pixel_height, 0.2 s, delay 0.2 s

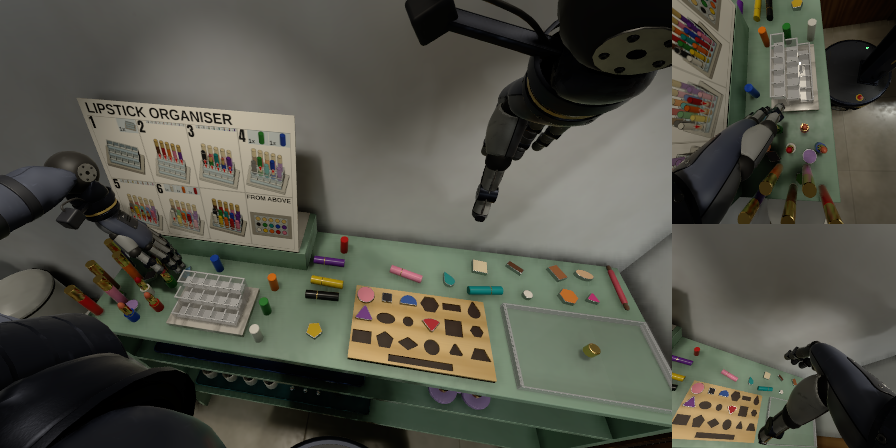R 173 227 272, 0 100 0, 41 0 91, 96, tips 15 -12 123, 21 106 124, 4 106 125, -13 107 122, -28 104 102. L -443 550 352, -43 82 -37, -81 -53 -24, 30, tips 56 -103 74, 27 -144 96, 5 -153 102, -18 -145 97, -40 -123 85. Base. Camera 641, 0 75 66, 100 0 0

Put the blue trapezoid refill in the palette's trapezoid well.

R488175415500500500500 L132264115513513480501t500500500i500500500m500500500r500501501l500500499 B500500500
